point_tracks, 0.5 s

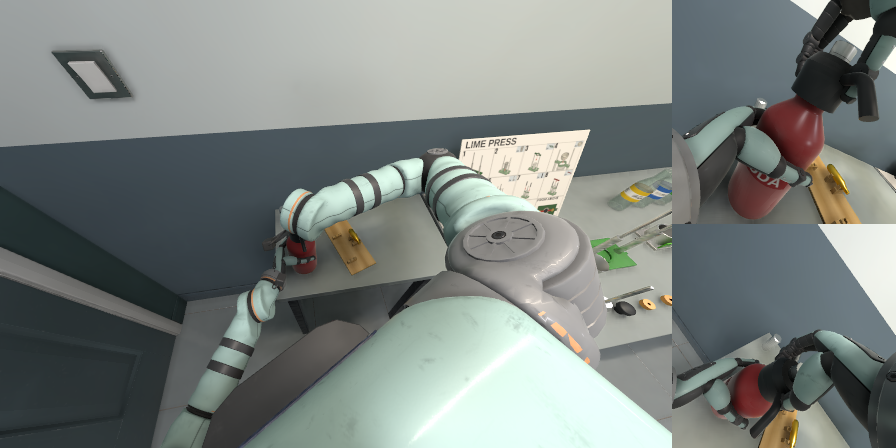R -106 17 574, -4 58 81, -39 -76 52, 38, tips -7 12 101, 21 59 105, 9 66 105. L -90 70 651, 80 -24 54, 54 68 -49, 74, tips 13 -1 106, 19 -90 102, 6 -86 106. Base. Head -36 52. Camera 667, 3 -59 -81
0: (287.1, 198.3, 0.476)
1: (297.0, 238.8, 0.558)
2: (290.3, 221.2, 0.589)
3: (-0.007, 0.012, 0.101)
4: (0.021, 0.059, 0.105)
5: (0.009, 0.066, 0.105)
10: (263.8, 261.1, 0.585)
11: (312.1, 259.7, 0.627)
12: (296.7, 235.7, 0.674)
13: (0.013, -0.001, 0.106)
14: (0.019, -0.090, 0.102)
15: (0.006, -0.086, 0.106)
base: (0.000, 0.000, 0.000)
head: (-0.630, 0.900)

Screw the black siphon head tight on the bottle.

0: (284.6, 198.1, 0.480)
1: (291.5, 236.6, 0.565)
2: (292.2, 223.0, 0.590)
3: (0.026, 0.054, 0.087)
4: (0.016, 0.038, 0.097)
5: (0.003, 0.047, 0.099)
10: (264.6, 263.1, 0.586)
11: (310.9, 257.6, 0.636)
12: (297.2, 238.3, 0.673)
13: (0.013, -0.039, 0.103)
14: (0.017, -0.072, 0.105)
15: (0.004, -0.069, 0.105)
head: (-0.628, 0.900)
